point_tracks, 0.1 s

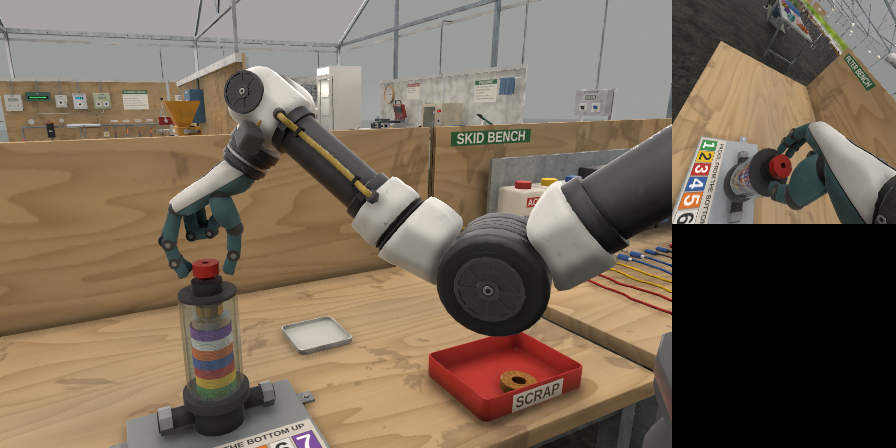R -169 53 597, 2 97 25, -100 1 3, 42, tips 14 18 124, 24 75 125, 6 75 125, -10 40 65, -22 39 60. Base. Camera 413, -1 -97 -24
0: (196.7, 172.1, 0.567)
1: (228.9, 263.9, 0.596)
2: (181.7, 264.2, 0.598)
3: (0.014, 0.018, 0.124)
4: (0.024, 0.075, 0.125)
5: (0.006, 0.075, 0.125)
6: (-0.010, 0.040, 0.065)
7: (-0.022, 0.039, 0.060)
base: (0.000, 0.000, 0.000)

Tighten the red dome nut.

0: (196.9, 171.8, 0.569)
1: (227.0, 260.3, 0.610)
2: (183.2, 267.4, 0.586)
3: (0.015, 0.022, 0.124)
4: (0.024, 0.070, 0.125)
5: (0.006, 0.071, 0.125)
6: (-0.010, 0.041, 0.066)
7: (-0.021, 0.039, 0.060)
